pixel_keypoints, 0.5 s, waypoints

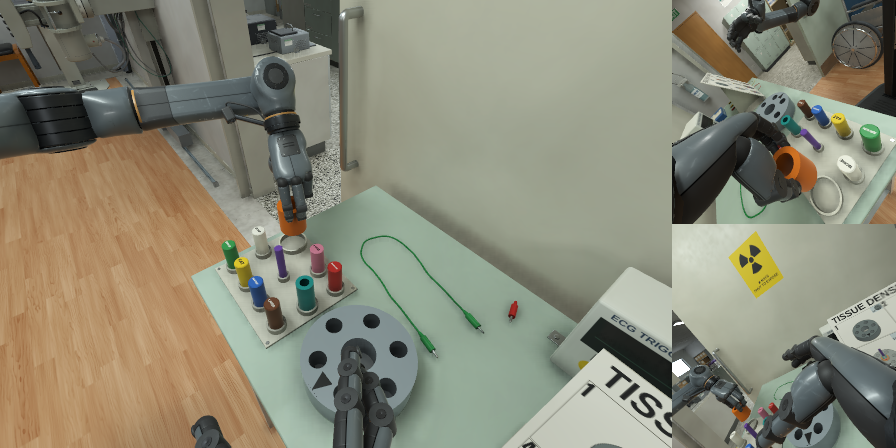R -39 135 259, -28 -40 87, 94 -31 16, 96, tips 17 -13 122, 29 106 123, 6 107 125, -18 107 121. L -89 -37 660, 2 73 68, -34 -64 69, 45, tips 16 -15 124, 26 -76 125, 6 -77 125, -13 -41 59. Base. Camera 554, -2 -74 -67

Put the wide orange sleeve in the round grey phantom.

R489936498 L471433330472506349481535356t504462489i498519496m500521494r500499498 B500500500
